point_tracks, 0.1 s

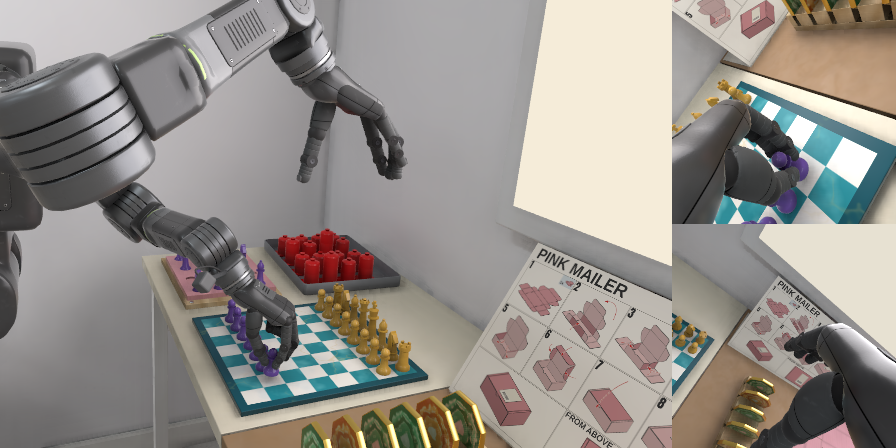R 14 -70 782, -3 95 30, 91 -10 41, 96, tips 15 -12 123, 21 106 124, 4 106 125, -13 107 122, -28 104 102. L -110 229 1020, -3 96 28, -100 -5 7, 4, tips 15 -37 124, 23 -56 126, 6 -56 126, -10 -43 56, -22 -42 51. Base. Camera 565, 7 -96 -28
0: (348.8, 75.3, 0.746)
1: (304.1, 172.7, 0.759)
2: (384.2, 166.9, 0.806)
3: (0.015, -0.012, 0.123)
4: (0.021, 0.106, 0.124)
5: (0.004, 0.106, 0.125)
6: (-0.013, 0.107, 0.122)
7: (-0.028, 0.104, 0.102)
10: (269.9, 292.4, 0.986)
11: (263.3, 357.4, 1.020)
12: (277.3, 358.3, 1.019)
13: (0.015, -0.037, 0.124)
14: (0.023, -0.056, 0.126)
15: (0.006, -0.056, 0.126)
16: (-0.010, -0.043, 0.056)
17: (-0.022, -0.042, 0.051)
base: (0.000, 0.000, 0.000)

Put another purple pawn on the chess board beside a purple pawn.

0: (348.8, 75.3, 0.746)
1: (304.2, 172.7, 0.759)
2: (384.3, 166.9, 0.806)
10: (267.8, 298.0, 0.989)
11: (263.2, 362.9, 1.023)
12: (274.8, 363.5, 1.021)
13: (0.015, -0.041, 0.123)
14: (0.023, -0.054, 0.125)
15: (0.006, -0.053, 0.125)
16: (-0.011, -0.042, 0.056)
17: (-0.021, -0.042, 0.051)
